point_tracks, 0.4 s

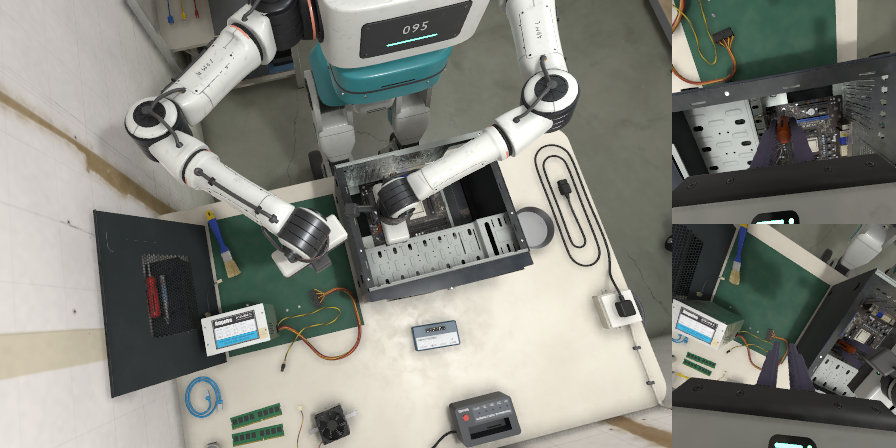R -43 72 825, 1 23 97, 83 -55 12, 16. L 117 10 974, 1 23 97, -22 -95 22, 21. Base. Camera 1802, -1 -22 -97
0: (310.4, 247.8, 0.708)
1: (307.4, 261.7, 0.823)
2: (321.5, 252.4, 0.827)
10: (387.9, 215.2, 0.857)
11: (379.9, 219.4, 0.978)
12: (383.9, 235.0, 0.969)
base: (0.000, 0.000, 0.000)

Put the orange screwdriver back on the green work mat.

0: (310.4, 247.7, 0.708)
1: (307.5, 261.7, 0.823)
2: (321.6, 252.3, 0.827)
10: (388.2, 214.9, 0.852)
11: (381.0, 223.0, 0.971)
12: (383.4, 230.6, 0.966)
